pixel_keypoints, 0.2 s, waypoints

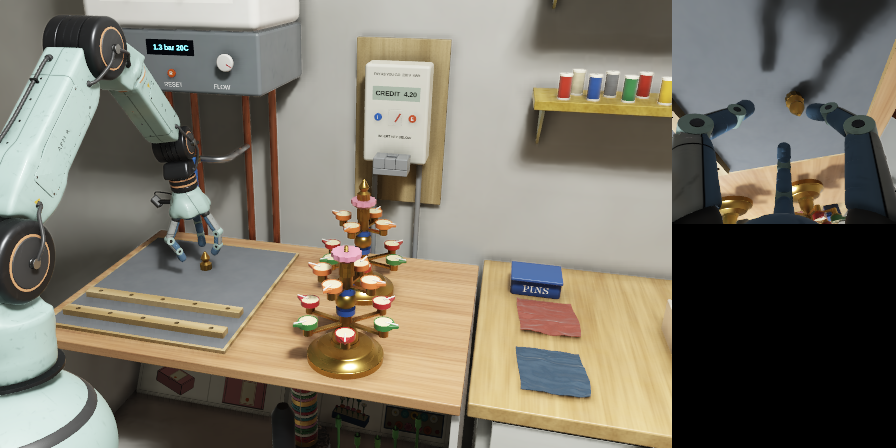R -312 55 1469, 14 90 42, 79 -36 51, 64, tips 0 -46 147, 32 19 147, -32 18 147. Base. Camera 676, 0 -93 -38

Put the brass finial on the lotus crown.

R359458505354539504379524502t500511500i498499500m502499500 B501500500
